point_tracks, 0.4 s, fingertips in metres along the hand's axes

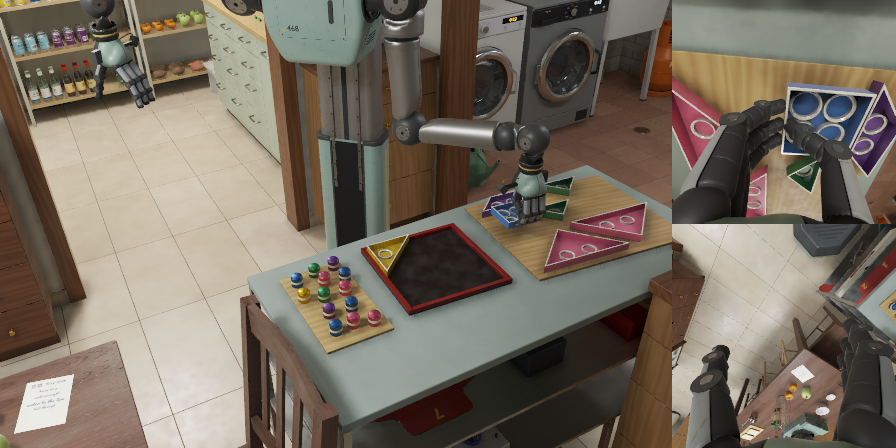R -546 -326 1613, 6 84 54, 92 17 -36, 126, tips 0 -75 145, 23 74 147, 0 74 147, -23 74 147. L 504 -17 1696, 6 83 55, -34 -51 79, 0, tips 0 9 144, 23 -6 146, 0 -6 145, -23 -6 146. Base. Camera 1817, -6 -84 -54
0: (108.7, 48.3, 1.548)
1: (98.1, 92.2, 1.639)
2: (143.7, 97.7, 1.586)
3 thumb: (0.000, -0.075, 0.145)
4 index: (0.023, 0.074, 0.147)
5 middle: (0.000, 0.074, 0.147)
6 ring: (-0.023, 0.074, 0.147)
10: (528.0, 177.9, 1.630)
11: (520.8, 215.0, 1.704)
12: (525.1, 218.7, 1.688)
13 thumb: (0.000, 0.009, 0.144)
14 index: (0.023, -0.006, 0.146)
15 middle: (0.000, -0.006, 0.145)
16 ring: (-0.023, -0.006, 0.146)
base: (0.000, 0.000, 0.000)

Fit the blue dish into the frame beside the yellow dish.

0: (108.8, 48.3, 1.548)
1: (98.1, 92.2, 1.639)
2: (143.8, 97.7, 1.586)
10: (528.1, 176.7, 1.628)
11: (520.7, 213.8, 1.703)
12: (525.0, 217.6, 1.687)
13 thumb: (0.000, -0.017, 0.127)
14 index: (0.023, 0.009, 0.138)
15 middle: (0.000, 0.008, 0.139)
16 ring: (-0.023, 0.009, 0.139)
